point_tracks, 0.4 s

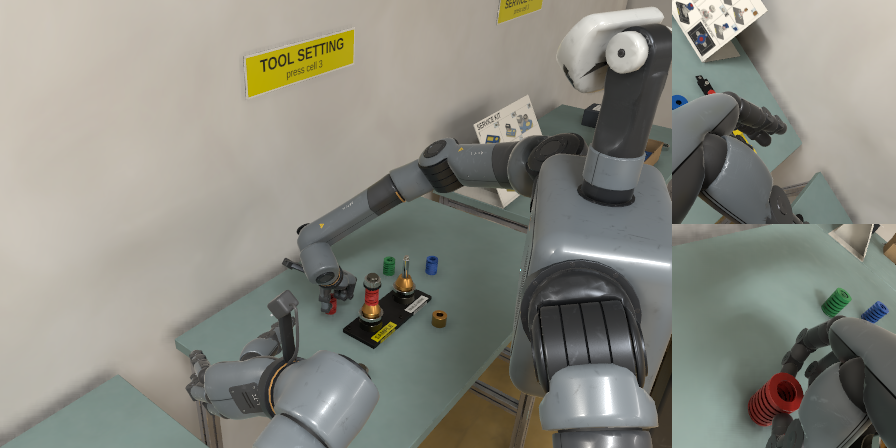R -7 199 1521, -7 83 55, 54 -43 72, 13, tips 16 25 108, 26 66 109, 6 44 67, -13 41 59. L -112 148 739, -3 -22 98, 90 -44 -7, 96, tips 17 13 122, 29 -106 123, 6 -107 125, -18 -107 121. Base. Camera 1807, 1 -87 -50
0: (336.0, 264.6, 1.455)
1: (328.6, 306.4, 1.509)
2: (336.0, 299.5, 1.533)
3: (0.016, 0.025, 0.108)
4: (0.026, 0.066, 0.109)
5: (0.006, 0.044, 0.067)
6: (-0.013, 0.041, 0.059)
10: (228.3, 393.2, 0.621)
11: (284.9, 324.4, 0.734)
12: (200.2, 365.2, 0.743)
13: (0.017, 0.013, 0.122)
14: (0.029, -0.106, 0.123)
15: (0.006, -0.107, 0.125)
16: (-0.018, -0.107, 0.121)
base: (0.000, 0.000, 0.000)

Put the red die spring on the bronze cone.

0: (336.9, 256.2, 1.442)
1: (330.9, 297.1, 1.501)
2: (335.9, 293.1, 1.515)
3: (0.019, 0.040, 0.102)
4: (0.025, 0.050, 0.101)
5: (0.006, 0.044, 0.064)
6: (-0.013, 0.041, 0.058)
10: (228.4, 393.1, 0.622)
11: (285.0, 324.3, 0.735)
12: (200.3, 365.1, 0.743)
